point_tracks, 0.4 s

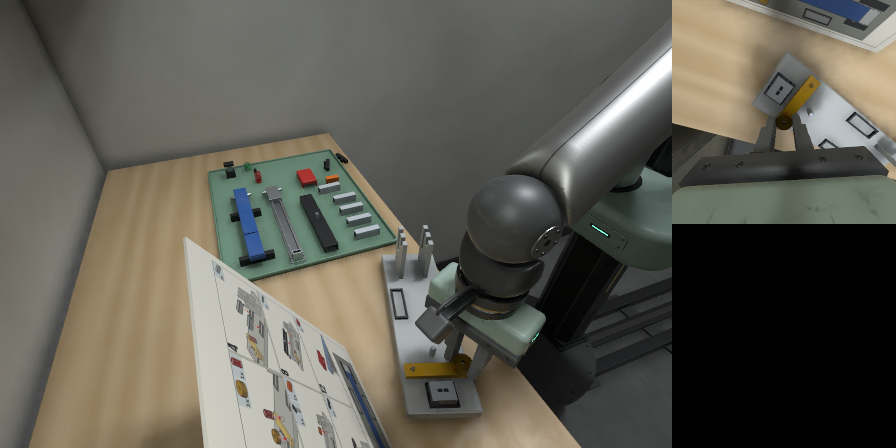R 162 170 458, 3 78 62, -67 -44 59, 23. Camera 469, -2 -78 -62
0: (484.7, 295.4, 0.383)
1: (478.5, 369.7, 0.445)
2: (448.5, 347.2, 0.471)

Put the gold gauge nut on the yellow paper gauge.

0: (484.5, 294.8, 0.385)
1: (483.1, 371.0, 0.444)
2: (443.9, 344.8, 0.474)
